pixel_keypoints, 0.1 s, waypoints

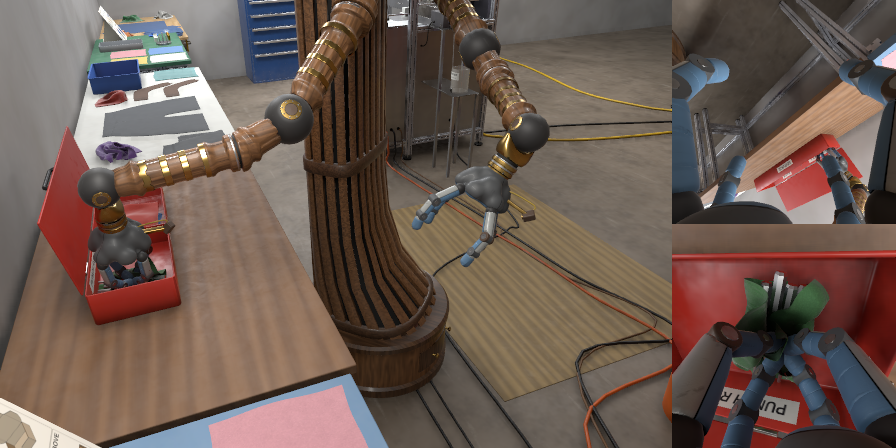R -486 133 1191, -5 73 69, -43 61 -67, 7, tips 0 -17 175, 10 -1 173, 0 10 173, -10 0 173. L 253 30 1131, -54 79 29, 29 50 -82, 160, tips 0 89 179, 90 0 179, 0 -90 179, -90 0 179. Base. Camera 1599, -3 -86 -51

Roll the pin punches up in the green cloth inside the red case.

R284526503299578495293587499t500514492i481501487m500482487r519500487 L642455499628550503593490497t500501500i501500499m500501500r500500499 B500500500
